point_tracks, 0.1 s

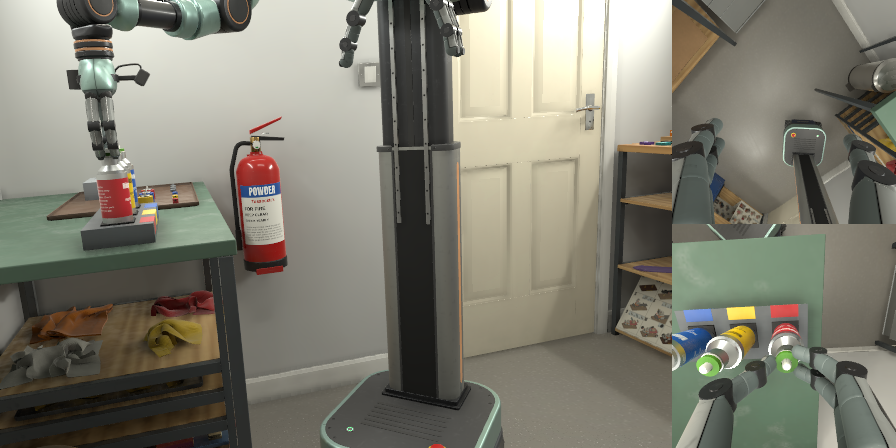R -391 -129 938, 6 98 20, 28 17 -94, 16, tips 0 -16 146, 12 16 147, -12 18 147. L 80 -224 703, 6 98 20, -88 -4 48, 126, tips 0 75 145, 12 -74 147, -12 -74 147. Base. Camera 1058, -6 -98 -20
0: (96.9, 75.8, 0.915)
1: (108.4, 147.5, 0.955)
2: (106.1, 148.4, 0.921)
3: (0.000, -0.016, 0.146)
4: (0.012, 0.016, 0.147)
5: (-0.012, 0.018, 0.147)
10: (393.3, -51.4, 0.679)
11: (346.6, 55.2, 0.738)
12: (452.8, 42.6, 0.668)
13: (0.000, 0.075, 0.145)
14: (0.012, -0.074, 0.147)
15: (-0.012, -0.074, 0.147)
base: (0.000, 0.000, 0.000)

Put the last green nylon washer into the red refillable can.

0: (96.6, 74.8, 0.914)
1: (108.2, 146.6, 0.956)
2: (105.7, 147.5, 0.919)
3: (0.000, -0.018, 0.146)
4: (0.012, 0.018, 0.147)
5: (-0.012, 0.020, 0.147)
10: (393.3, -51.3, 0.679)
11: (346.6, 55.3, 0.738)
12: (452.9, 42.6, 0.668)
